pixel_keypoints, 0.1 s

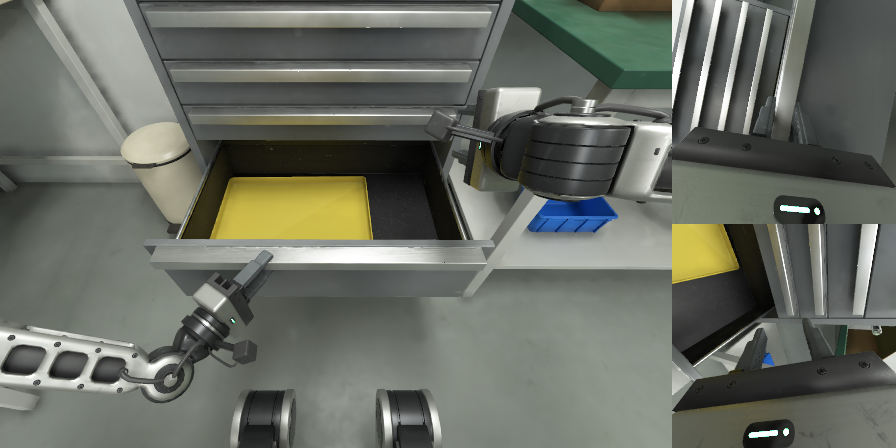R 190 -135 432, 0 -38 92, 0 -92 -38, 51. L -123 69 514, 53 -65 54, 0 64 77, 24. Base. Head 0 50. Camera 615, 0 -64 -77

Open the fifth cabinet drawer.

R671378500 L374642498429568493426550500 B500500500
